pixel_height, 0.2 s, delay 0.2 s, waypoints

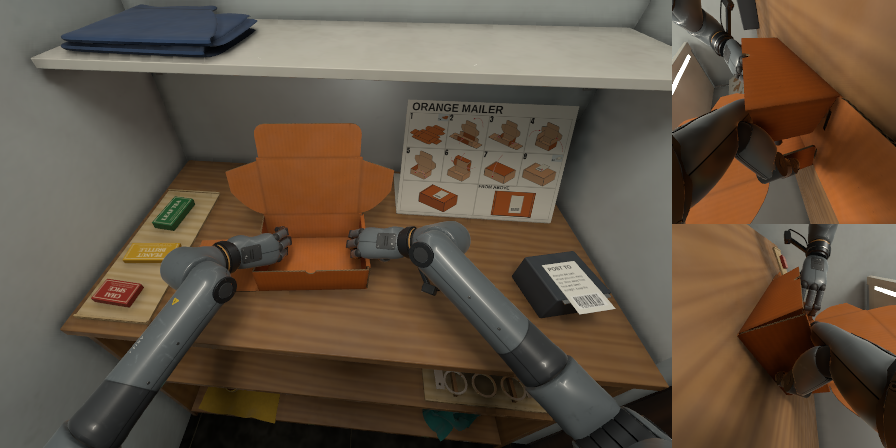R 68 571 461, -16 83 53, -98 -21 4, 4, tips 16 39 122, 24 58 123, 6 61 124, -14 65 120. L -157 545 469, -6 54 84, -100 2 -8, 33, tips 18 -20 123, 26 -69 124, 6 -69 125, -15 -69 121. Base. Head 0 46. Camera 598, 0 71 70, 100 0 0

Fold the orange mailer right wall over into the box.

R363256011501496491496t504519492i499490496m500494498r500497499 L267237085496499500503t499502500i500497500m500496500r500497500 B500500500 E498501
